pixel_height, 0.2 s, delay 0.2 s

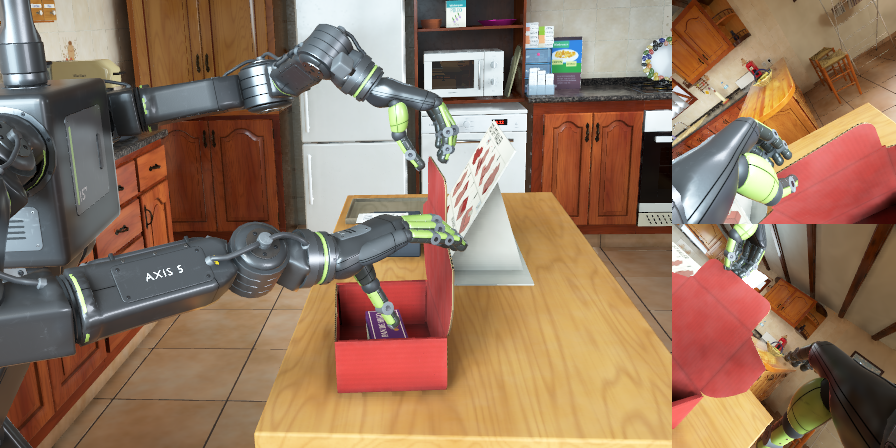R 89 314 869, 66 71 25, 62 -70 36, 96, tips 15 -12 123, 21 106 124, 4 106 125, -13 107 122, -28 104 102. L 134 210 1117, 26 96 -7, -97 26 0, 20, tips 15 -29 124, 21 -65 125, 4 -64 126, -12 -65 122, -28 -67 109. Base. Camera 518, -1 27 96, 100 4 0

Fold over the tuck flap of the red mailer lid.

R477271204500501497500i500500500m500500500r500500500l500500501 L430169289500500500501t501500501i500499500m500501500r500500500l500500500 B500500500
